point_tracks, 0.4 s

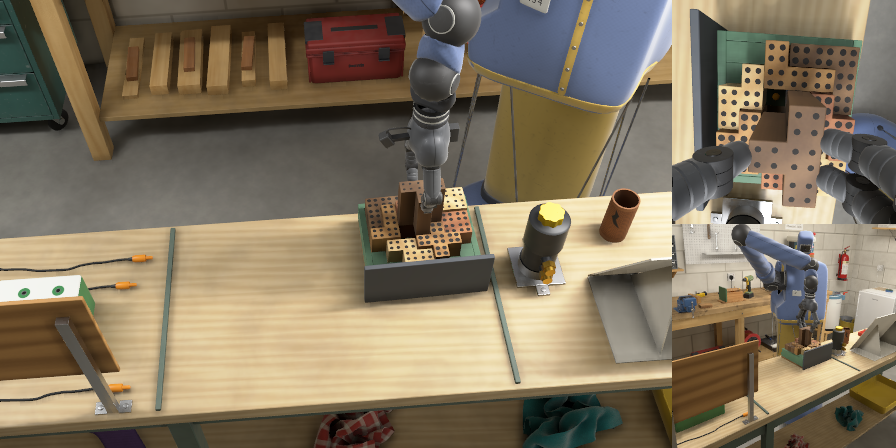R 161 -64 1400, 3 63 78, -10 -77 63, 49, tips 0 -36 176, 15 36 178, -15 36 178. Base. Camera 1258, -3 -62 -78
0: (427.4, 141.0, 1.307)
1: (426.4, 202.0, 1.378)
2: (419.9, 173.8, 1.422)
3: (0.000, -0.036, 0.176)
4: (0.015, 0.036, 0.178)
5: (-0.015, 0.036, 0.178)
base: (0.000, 0.000, 0.000)

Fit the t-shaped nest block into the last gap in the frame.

0: (426.8, 145.1, 1.314)
1: (425.1, 202.5, 1.390)
2: (420.1, 180.5, 1.424)
3: (0.000, -0.015, 0.170)
4: (0.015, 0.019, 0.174)
5: (-0.015, 0.018, 0.174)
